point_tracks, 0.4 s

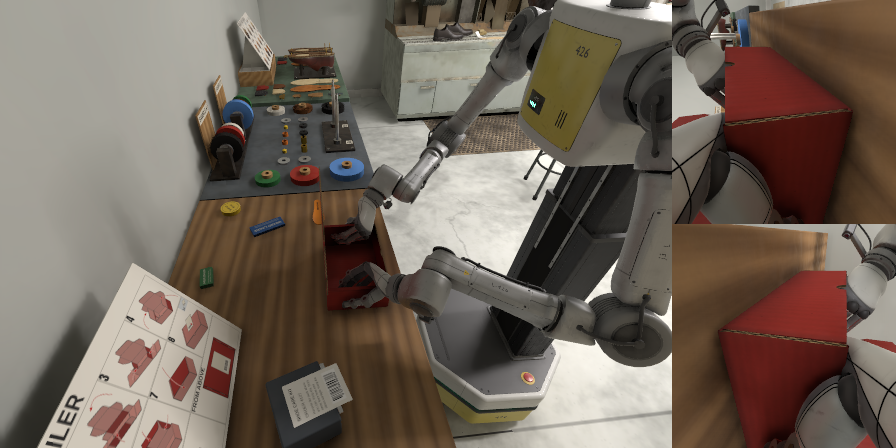R 10 50 982, -80 50 33, 11 66 -74, 6, tips 14 24 133, 23 45 132, 6 46 133, -12 51 131. L 28 180 828, -80 48 36, 5 65 -76, 6, tips 14 -23 133, 24 -45 132, 6 -46 133, -11 -52 131. Base. Camera 715, -2 -76 -65
0: (371.6, 219.4, 0.943)
1: (337.8, 236.5, 0.992)
2: (338.9, 242.6, 0.972)
3: (0.014, 0.024, 0.133)
4: (0.023, 0.045, 0.132)
5: (0.006, 0.046, 0.133)
6: (-0.012, 0.051, 0.131)
10: (386.3, 273.8, 0.785)
11: (346.2, 297.9, 0.818)
12: (345.4, 289.5, 0.838)
13: (0.014, -0.023, 0.133)
14: (0.024, -0.045, 0.132)
15: (0.006, -0.046, 0.133)
16: (-0.011, -0.052, 0.131)
base: (0.000, 0.000, 0.000)

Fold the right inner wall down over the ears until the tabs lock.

0: (370.4, 219.2, 0.946)
1: (336.7, 237.5, 0.990)
2: (337.7, 242.2, 0.974)
3: (0.014, 0.036, 0.131)
4: (0.022, 0.042, 0.131)
5: (0.006, 0.045, 0.133)
10: (387.2, 273.0, 0.789)
11: (347.2, 297.0, 0.821)
12: (346.4, 290.5, 0.837)
13: (0.014, -0.034, 0.131)
14: (0.022, -0.042, 0.131)
